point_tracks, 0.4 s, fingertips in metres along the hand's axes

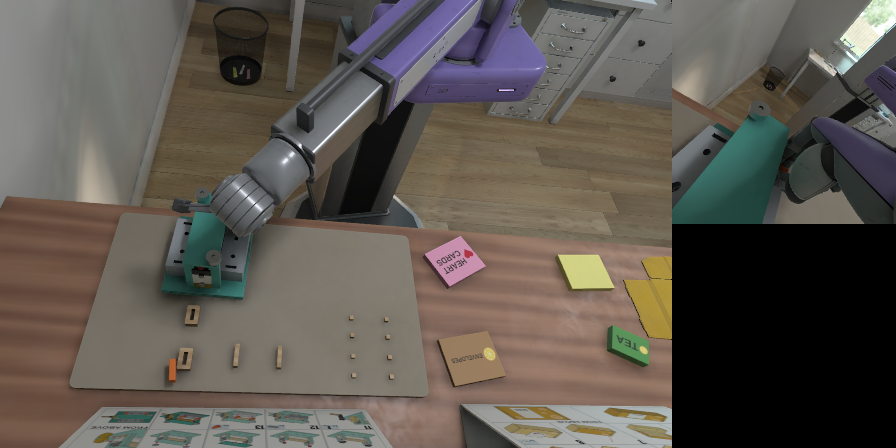R -172 1 823, -23 58 78, 11 -78 61, 4, tips 15 38 122, 23 56 122, 8 57 123, -8 28 64, -17 31 57. Base. Camera 766, 18 -57 -81
0: (244.7, 180.0, 0.729)
1: (238.4, 228.5, 0.815)
2: (241.4, 218.2, 0.830)
3 thumb: (0.015, 0.038, 0.122)
4 index: (0.023, 0.056, 0.122)
5 middle: (0.008, 0.057, 0.123)
6 ring: (-0.008, 0.028, 0.064)
7 little: (-0.017, 0.031, 0.057)
base: (0.000, 0.000, 0.000)

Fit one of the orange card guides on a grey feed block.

0: (244.7, 180.0, 0.729)
1: (238.2, 228.8, 0.815)
2: (241.5, 217.8, 0.831)
3 thumb: (0.015, 0.037, 0.121)
4 index: (0.023, 0.058, 0.122)
5 middle: (0.008, 0.058, 0.123)
6 ring: (-0.009, 0.028, 0.065)
